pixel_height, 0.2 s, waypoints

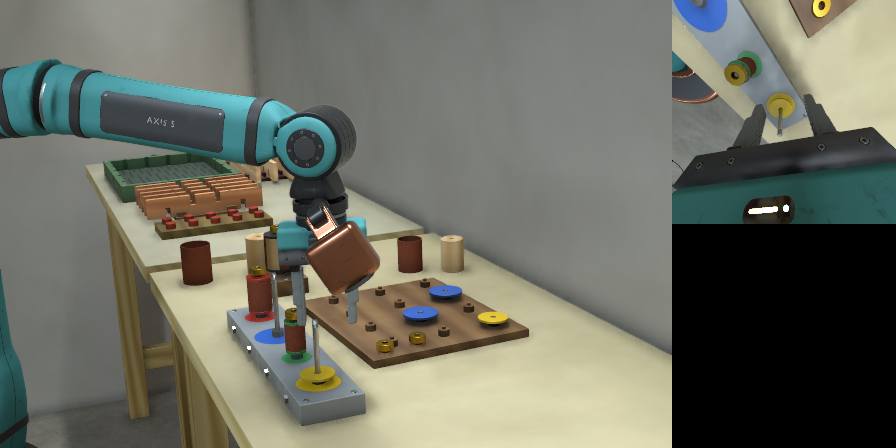R -33 410 1186, 0 100 0, 100 0 -1, 54. Camera 517, -1 24 97, 100 5 0

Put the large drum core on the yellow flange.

R359273126501493500500
